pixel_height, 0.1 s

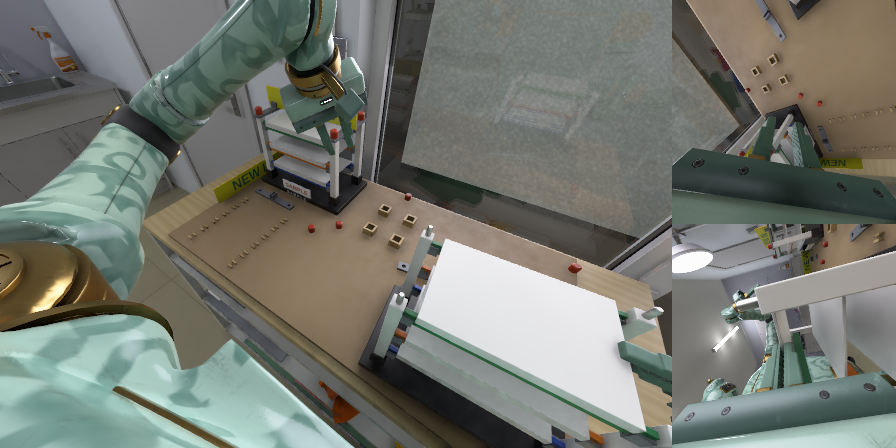R 339 310 93, -86 -3 50, -2 100 1, 3. L 6 207 408, 24 91 35, -93 32 -19, 24. Base. Head 34 45. Camera 559, 0 71 71, 100 0 0

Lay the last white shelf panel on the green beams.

R628357247500500501497 B500500500
